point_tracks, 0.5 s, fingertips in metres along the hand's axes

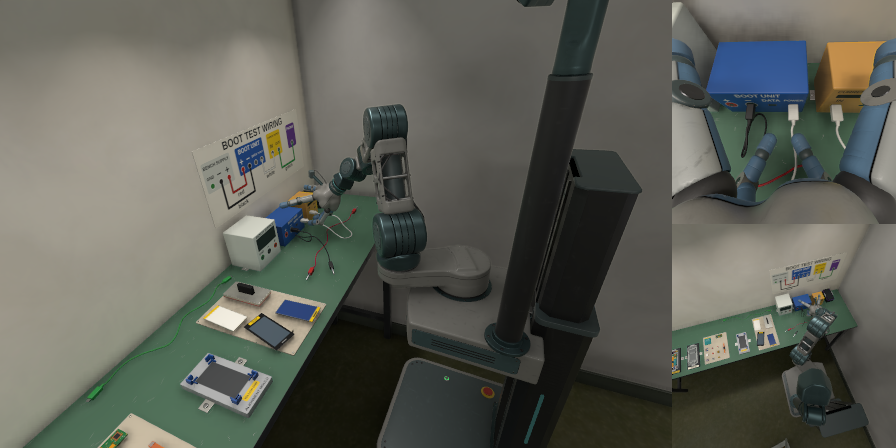R -96 -31 1218, -59 55 59, 77 18 61, 135, tips 0 -126 136, 126 0 136, 0 28 157, -28 0 157. Base. Camera 635, -9 -87 -49
0: (327.7, 195.0, 1.148)
1: (291.2, 210.2, 1.171)
2: (325.7, 218.5, 1.265)
3 thumb: (0.000, -0.126, 0.136)
4 index: (0.126, 0.000, 0.136)
5 middle: (0.000, 0.028, 0.157)
6 ring: (-0.028, 0.000, 0.157)
base: (0.000, 0.000, 0.000)

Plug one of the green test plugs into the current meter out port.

0: (324.1, 197.4, 1.042)
1: (284.8, 219.2, 1.043)
2: (318.4, 221.5, 1.161)
base: (0.000, 0.000, 0.001)
